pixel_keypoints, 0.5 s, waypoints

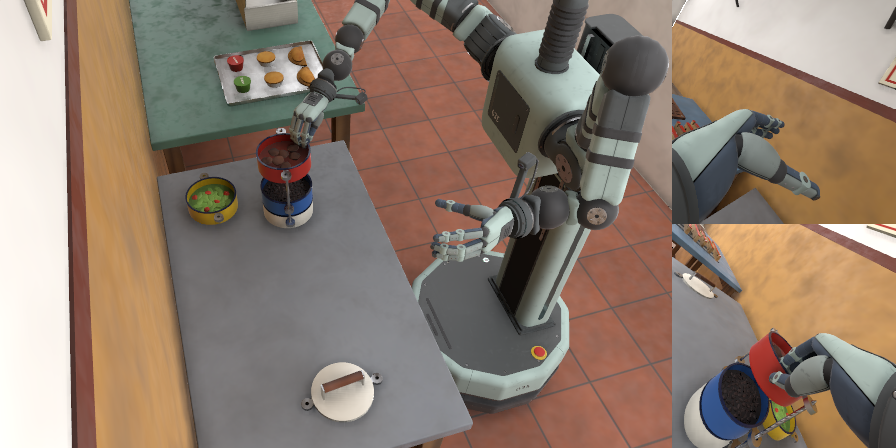R -73 -188 1446, -23 88 41, -47 26 -84, 0, tips 13 33 104, 16 44 105, 2 40 104, -10 41 102. L 161 -4 956, -99 -13 10, 16 -59 79, 81, tips 13 10 103, 18 -89 104, 3 -89 105, -11 -90 102. Base. Camera 1158, 0 -66 -75

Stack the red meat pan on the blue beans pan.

R480315512470388511466390511t499529484i500482491m502493496r501494498 L681511500
